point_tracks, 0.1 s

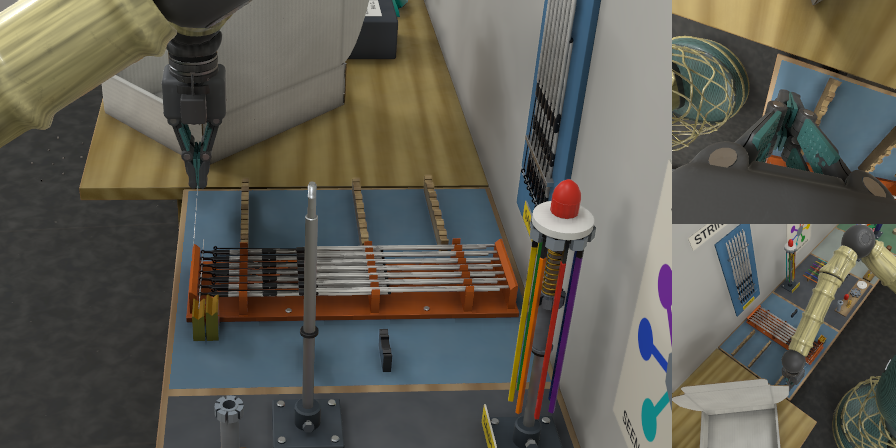R -189 -75 1498, -3 84 54, 100 -1 7, 0. Camera 820, 3 -84 -54
0: (193.8, 88.8, 1.434)
1: (190.0, 168.3, 1.497)
2: (204.6, 168.2, 1.499)

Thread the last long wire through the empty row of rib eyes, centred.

0: (194.4, 94.7, 1.443)
1: (190.8, 173.1, 1.508)
2: (205.4, 173.0, 1.509)
